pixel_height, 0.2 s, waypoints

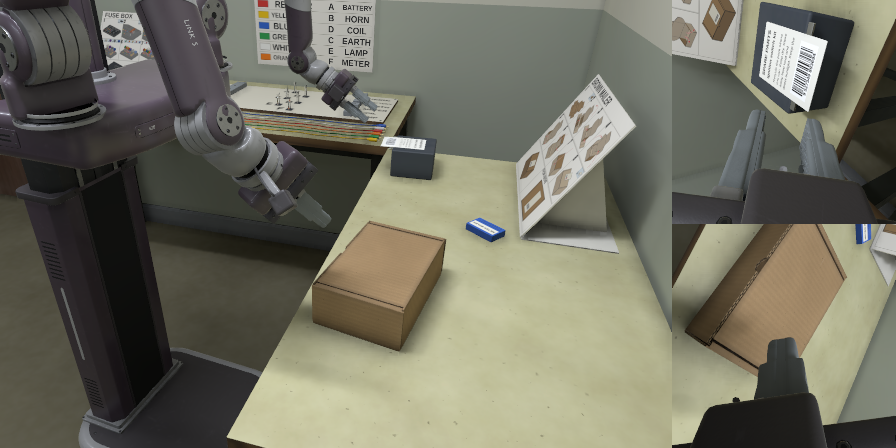R -21 360 666, 57 74 36, 63 -67 39, 0. L 92 406 1342, 80 57 -20, -55 82 12, 30. Base. Camera 549, 1 49 87, 100 -1 0

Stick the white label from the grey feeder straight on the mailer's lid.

R323219184501500501501 L370113141500500501500 B502500500
